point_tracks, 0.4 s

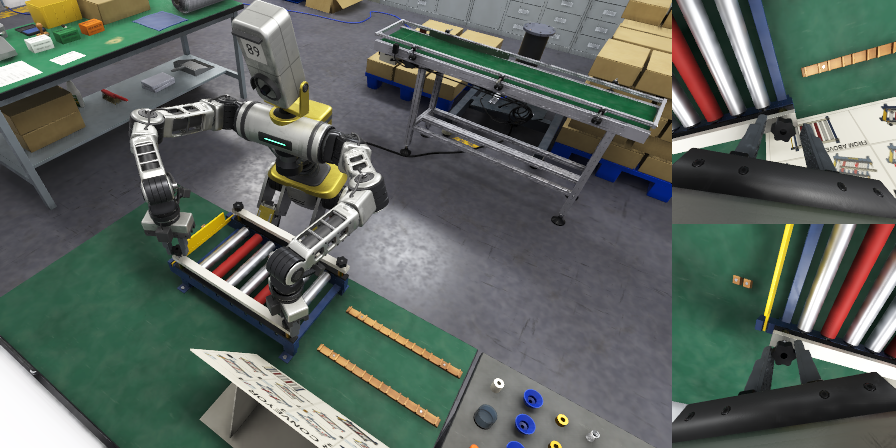R -419 68 1096, -5 70 71, 100 8 0, 29. L -109 229 969, -5 70 71, 48 64 -60, 48. Base. Camera 997, 5 -70 -71
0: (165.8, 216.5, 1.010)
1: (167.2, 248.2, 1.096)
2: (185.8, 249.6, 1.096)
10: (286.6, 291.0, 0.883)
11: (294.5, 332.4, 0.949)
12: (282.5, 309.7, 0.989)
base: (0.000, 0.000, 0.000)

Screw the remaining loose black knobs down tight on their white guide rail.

0: (166.0, 217.9, 1.013)
1: (173.3, 249.2, 1.100)
2: (180.1, 251.0, 1.097)
10: (286.4, 291.1, 0.883)
11: (289.3, 325.9, 0.960)
12: (286.7, 315.9, 0.978)
